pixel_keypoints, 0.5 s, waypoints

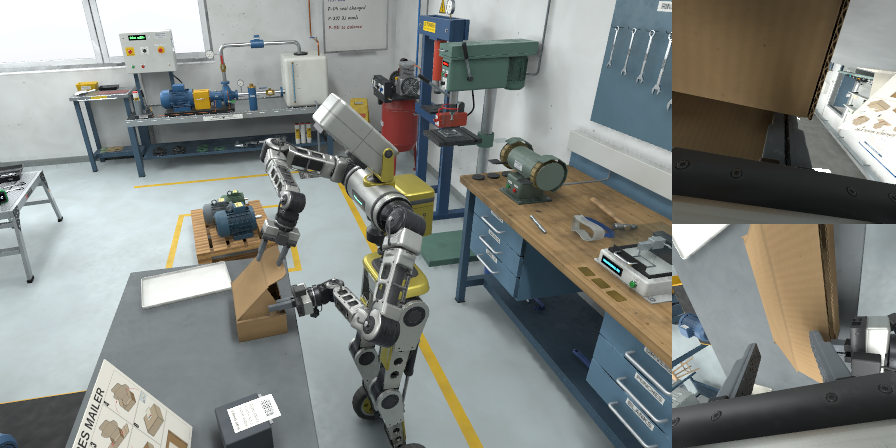R -211 112 1492, -40 86 31, 88 26 40, 57. L -201 260 1479, -96 22 -19, 26 43 -86, 2. Base. Camera 1007, -3 -89 -46

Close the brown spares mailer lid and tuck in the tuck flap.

R442530516419575518445580518 L472607499435623502435620497 B500500500
